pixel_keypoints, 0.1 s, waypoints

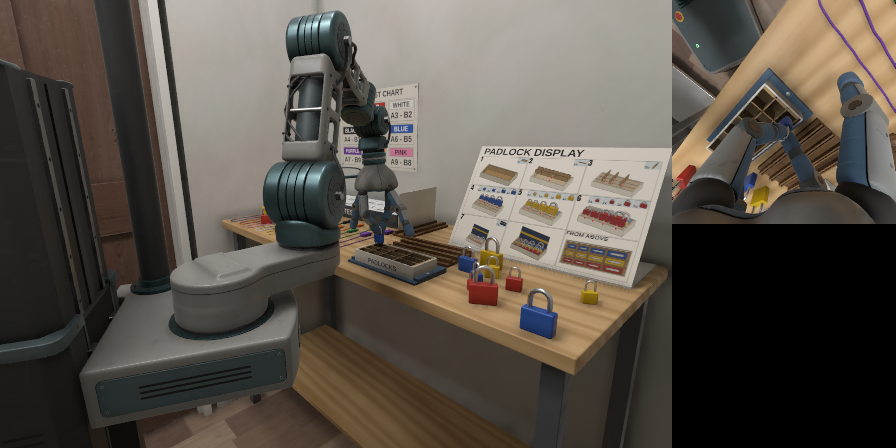R 109 9 969, 9 98 17, 78 -18 60, 0, tips 0 -7 156, 98 0 156, 0 6 157, -101 0 155. Base. Camera 1146, -4 -97 -24

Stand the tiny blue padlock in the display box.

R538437502539509502544506502t500508496i500500500m500486491r500500500 B501500500
